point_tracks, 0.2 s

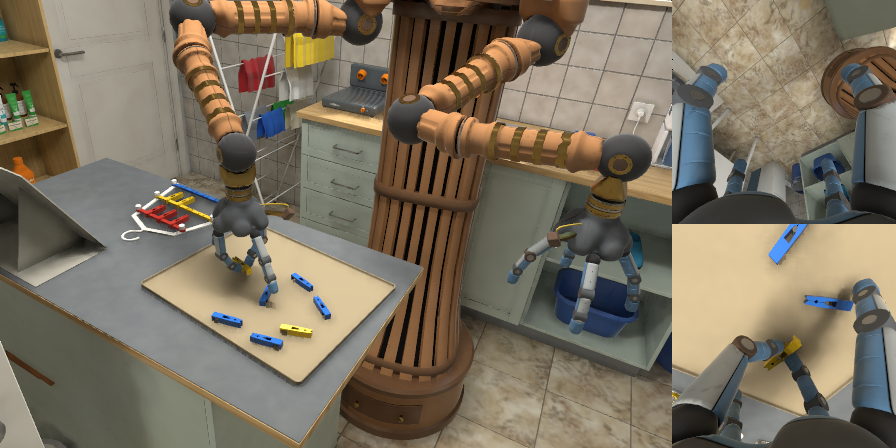R -223 94 1115, -5 86 50, -73 31 -61, 8, tips 0 -14 178, 123 0 175, 0 14 178, -123 0 174. L 469 131 930, -6 86 51, -94 -21 25, 195, tips 0 110 179, 110 0 179, 0 -110 179, -110 0 179. Base. Camera 704, 6 -86 -50
0: (239.5, 218.8, 1.055)
1: (246.8, 260.3, 1.123)
2: (236.8, 264.5, 1.106)
3: (0.000, -0.014, 0.178)
4: (0.123, 0.000, 0.175)
5: (0.000, 0.014, 0.178)
6: (-0.123, 0.000, 0.174)
10: (590.1, 238.0, 0.869)
11: (513.8, 275.9, 0.957)
12: (629.6, 302.5, 0.903)
13: (0.000, 0.110, 0.179)
14: (0.110, 0.000, 0.179)
15: (0.000, -0.110, 0.179)
16: (-0.110, 0.000, 0.179)
base: (0.000, 0.000, 0.000)

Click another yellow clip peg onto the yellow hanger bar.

0: (234.6, 208.4, 1.069)
1: (241.0, 250.7, 1.135)
2: (233.5, 253.2, 1.124)
3: (0.000, 0.001, 0.169)
4: (0.122, 0.000, 0.175)
5: (-0.001, -0.008, 0.165)
6: (-0.119, 0.000, 0.176)
10: (590.1, 237.7, 0.869)
11: (513.8, 275.6, 0.957)
12: (629.6, 302.2, 0.903)
